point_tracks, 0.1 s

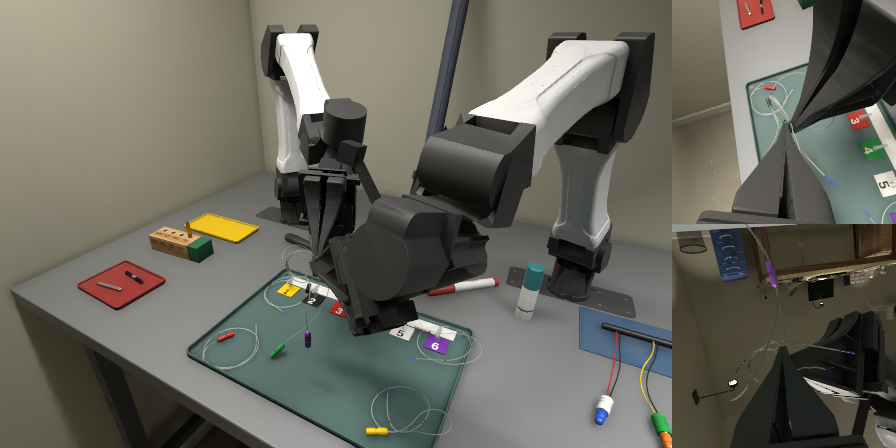R -24 55 487, -18 65 -74, 98 11 -15, 0. L -23 49 462, -63 38 68, 74 3 67, 0. Camera 422, -1 -89 -46
0: (333.5, 207.8, 0.575)
1: (308.2, 265.2, 0.488)
2: (323.8, 267.2, 0.485)
10: (388.3, 225.9, 0.381)
11: (322.6, 262.9, 0.469)
12: (309.8, 263.5, 0.456)

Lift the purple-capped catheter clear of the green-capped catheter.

0: (333.4, 207.8, 0.575)
1: (308.3, 265.2, 0.488)
2: (323.6, 267.2, 0.485)
10: (388.2, 225.2, 0.381)
11: (322.2, 262.4, 0.468)
12: (309.4, 263.0, 0.455)
